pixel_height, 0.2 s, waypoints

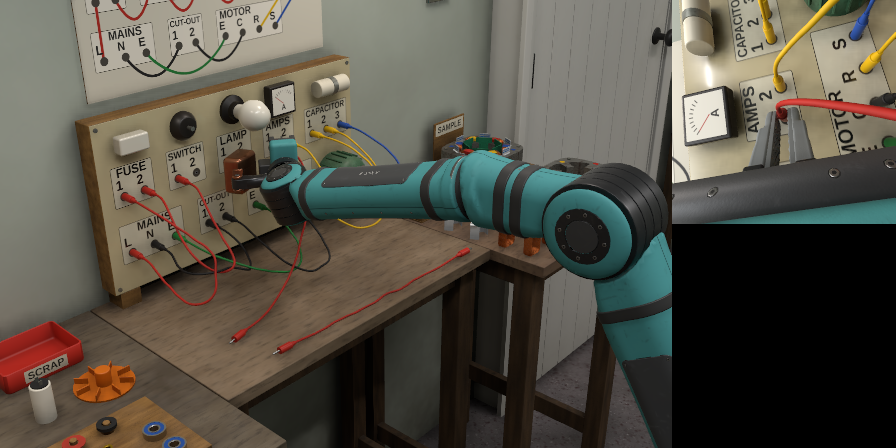R -123 518 1481, -15 0 99, 0 100 0, 10. Base. Camera 723, -1 41 91, 100 3 0

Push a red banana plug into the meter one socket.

R276150206500500500490 B500500500
